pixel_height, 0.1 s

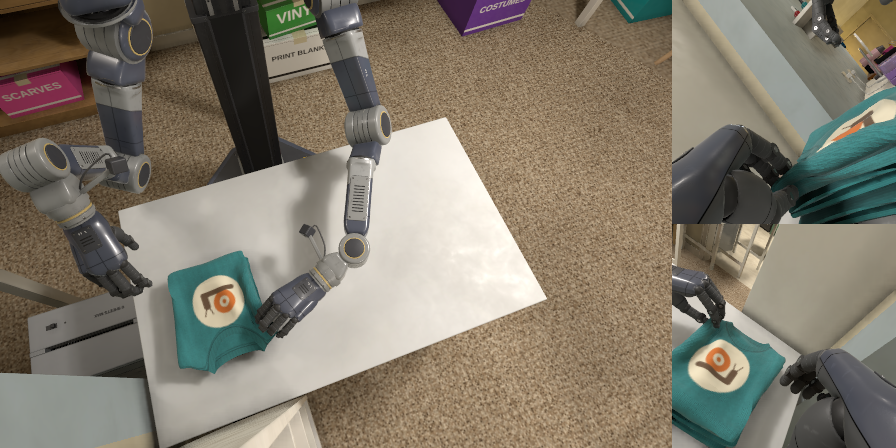R -344 735 212, 14 99 -1, 42 -7 -90, 70, tips 15 5 124, 21 89 125, 4 89 125, -13 90 122, -27 88 110. L -111 859 129, -54 71 -45, 54 71 46, 0, tips 18 -44 122, 23 -60 126, 3 -57 125, -12 -53 122, -28 -55 109. Base. Camera 922, 4 92 38, 100 -4 0

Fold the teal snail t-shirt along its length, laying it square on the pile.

R137263187500500500501t500500500i500499500r500500500l499504499 L264319064t501475487i497518493m501508497r500500500l500499500 B500500500
